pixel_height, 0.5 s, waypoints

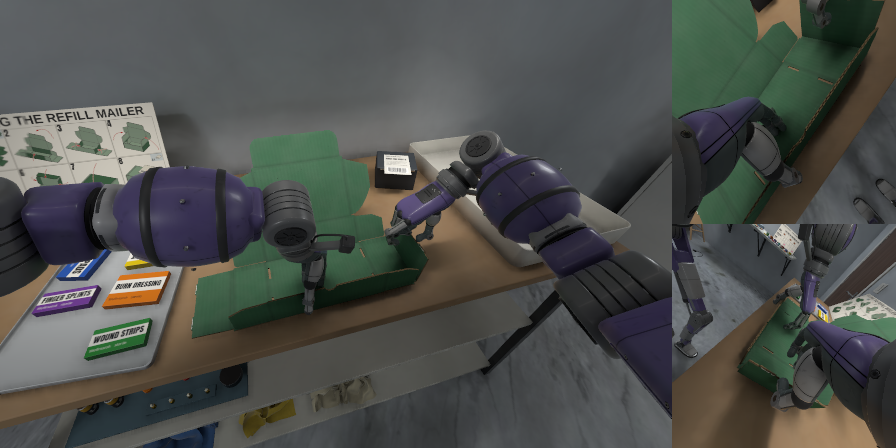R 153 412 396, -11 99 -2, -95 -12 -28, 23, tips 16 23 104, 16 78 108, 6 43 75, -10 40 66. L -43 443 294, -4 93 -35, -13 -36 -93, 70, tips 15 -5 125, 22 -90 125, 4 -90 126, -12 -89 121. Base. Head -4 42. Camera 475, 0 67 74, 100 0 0

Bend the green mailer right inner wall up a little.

R419237069499500501505t501493502m500501500r500501500 L312296019496500501513t499499500i500480496m501494501r500500500 B500500500
